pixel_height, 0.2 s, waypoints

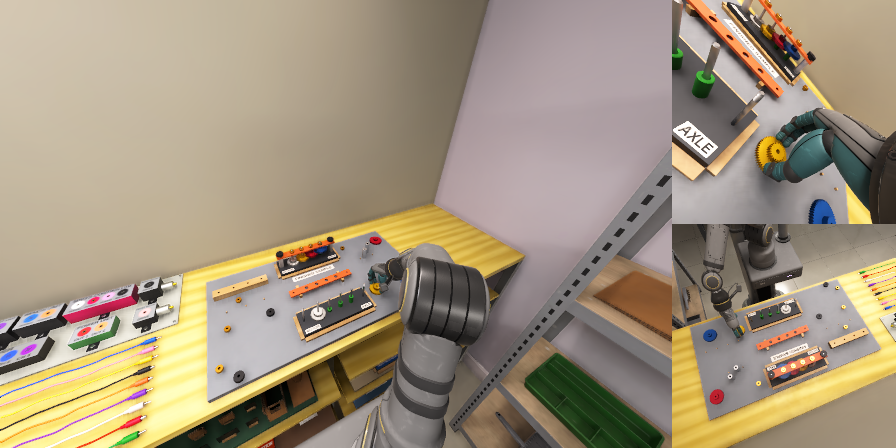R 139 590 516, 0 100 0, -44 0 90, 34, tips 13 16 105, 20 63 106, 5 63 105. Base. Camera 625, 0 55 83, 100 0 0

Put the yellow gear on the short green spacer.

R376284035500500500493t500506500i500493500m500495500 B500500500
